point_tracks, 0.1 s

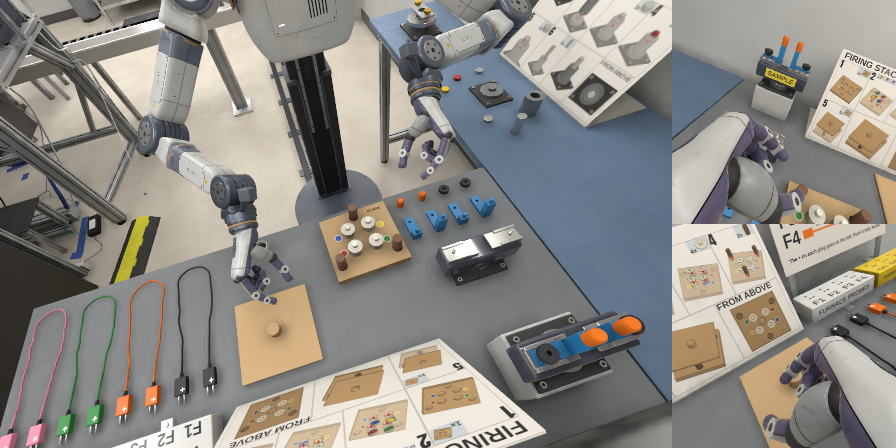R -118 132 627, 73 63 26, -52 76 -40, 23, tips 15 20 124, 15 74 126, 7 43 74, -9 40 65, -22 39 59. L 158 -113 609, -45 87 23, -75 -50 44, 21, tips 15 -22 124, 15 -72 126, 6 -43 74, -10 -40 66, -22 -39 59. Base. Camera 665, -13 -53 -84
0: (230.3, 251.5, 0.595)
1: (284.1, 278.2, 0.635)
2: (271.7, 295.9, 0.618)
3: (0.015, 0.020, 0.124)
4: (0.015, 0.074, 0.126)
5: (0.007, 0.043, 0.074)
6: (-0.009, 0.040, 0.065)
7: (-0.022, 0.039, 0.059)
10: (445.7, 109.5, 0.582)
11: (405.3, 162.2, 0.618)
12: (422.9, 170.7, 0.600)
13: (0.015, -0.022, 0.124)
14: (0.015, -0.072, 0.126)
15: (0.006, -0.043, 0.074)
16: (-0.010, -0.040, 0.066)
17: (-0.022, -0.039, 0.059)
base: (0.000, 0.000, 0.000)

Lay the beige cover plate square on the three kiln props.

0: (211.0, 264.8, 0.592)
1: (265.4, 292.2, 0.633)
2: (252.0, 309.8, 0.616)
4: (0.015, 0.073, 0.126)
6: (-0.009, 0.040, 0.066)
7: (-0.021, 0.040, 0.060)
10: (445.6, 109.4, 0.582)
11: (405.2, 162.1, 0.618)
12: (422.9, 170.7, 0.600)
13: (0.015, -0.021, 0.124)
16: (-0.010, -0.040, 0.065)
17: (-0.022, -0.040, 0.059)
